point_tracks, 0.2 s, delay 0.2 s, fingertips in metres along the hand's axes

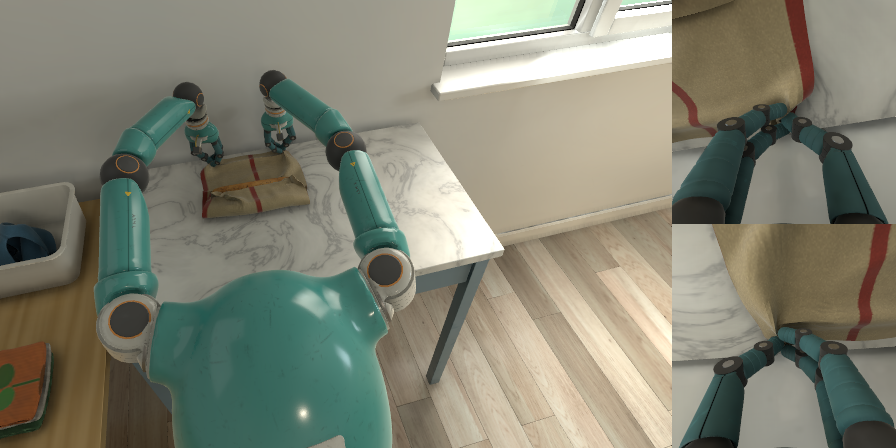R -169 -233 1358, -4 53 85, -97 18 -16, 0, tips 0 -9 146, 12 2 146, -12 3 148. L -364 -188 1322, 2 55 83, -100 0 2, 0, tips 0 6 145, 12 -5 146, -12 2 146. Base. Camera 1748, 0 -67 -75
0: (275.9, 116.3, 1.256)
1: (282.1, 145.1, 1.359)
2: (275.5, 146.1, 1.356)
3 thumb: (0.000, -0.009, 0.146)
4 index: (0.012, 0.002, 0.146)
5 middle: (-0.012, 0.003, 0.148)
10: (199.6, 129.1, 1.222)
11: (207.1, 158.8, 1.323)
12: (213.9, 158.8, 1.322)
13 thumb: (0.000, 0.006, 0.145)
14 index: (0.012, -0.005, 0.146)
15 middle: (-0.012, 0.002, 0.146)
base: (0.000, 0.000, 0.000)

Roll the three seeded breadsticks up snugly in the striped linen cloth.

0: (275.6, 115.4, 1.252)
1: (281.9, 144.4, 1.355)
2: (275.2, 145.4, 1.351)
3 thumb: (0.000, 0.000, 0.142)
4 index: (0.012, -0.001, 0.145)
5 middle: (-0.012, -0.006, 0.144)
10: (199.7, 128.6, 1.218)
11: (207.2, 158.4, 1.318)
12: (214.0, 158.4, 1.318)
13 thumb: (0.000, -0.001, 0.142)
14 index: (0.012, 0.000, 0.144)
15 middle: (-0.012, 0.006, 0.144)
